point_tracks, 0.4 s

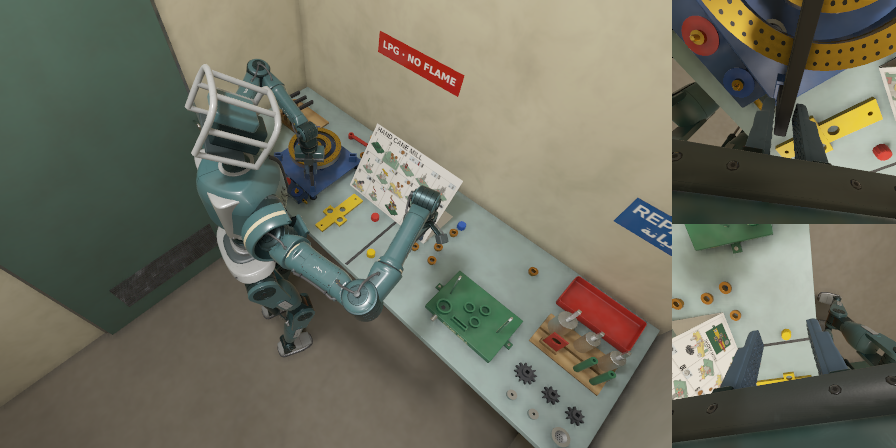R 233 55 1138, 2 56 83, -69 61 -39, 46. L -100 -219 1555, 2 56 83, 100 3 -4, 20. Base. Camera 2153, -2 -56 -83
0: (419.4, 218.6, 1.039)
1: (419.7, 234.5, 1.151)
2: (406.1, 248.4, 1.125)
10: (308.3, 148.3, 1.455)
11: (315.4, 169.6, 1.554)
12: (305.7, 169.4, 1.556)
base: (0.000, 0.000, 0.000)

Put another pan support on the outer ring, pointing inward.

0: (419.4, 218.6, 1.039)
1: (419.7, 234.5, 1.151)
2: (406.1, 248.3, 1.126)
10: (306.8, 135.6, 1.430)
11: (314.1, 158.3, 1.528)
12: (304.3, 157.8, 1.530)
